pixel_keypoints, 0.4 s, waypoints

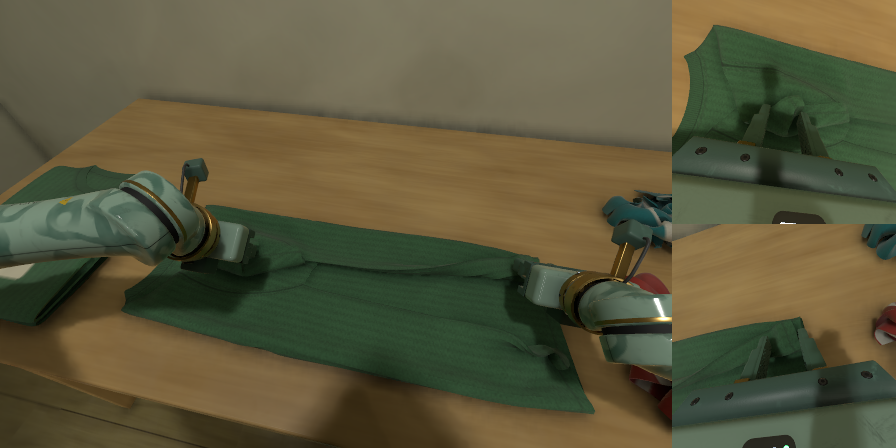R 323 72 473, 16 -13 98, 98 16 -14, 39. L -165 41 488, 9 22 97, 98 16 -12, 39. Base. Head 12 48. Camera 1244, 0 -67 -74

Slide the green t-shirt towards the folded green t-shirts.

R749607492679562494718572494 L361514497417539496384531497 B500500500 E501500
